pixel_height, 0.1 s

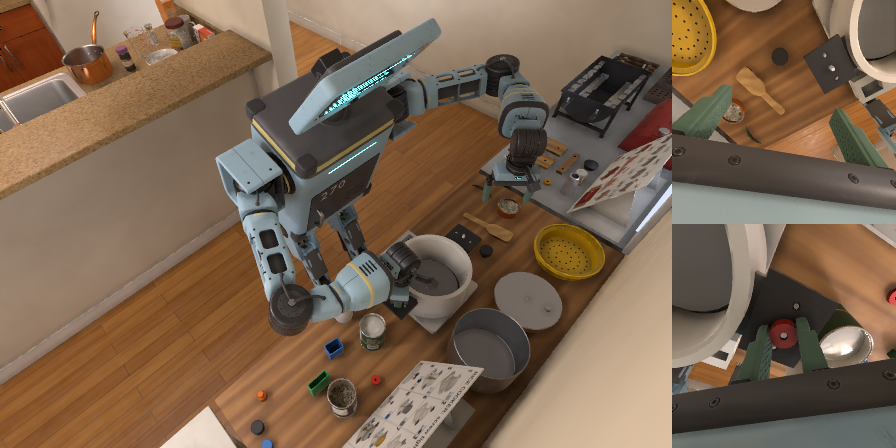R 109 1056 541, 0 100 0, -13 0 -99, 27. L 436 898 773, 0 100 -1, -100 0 7, 105. Base. Camera 1209, -5 79 62, 100 7 0

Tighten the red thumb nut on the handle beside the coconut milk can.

R398297153500554500473 L505197310 B500500500
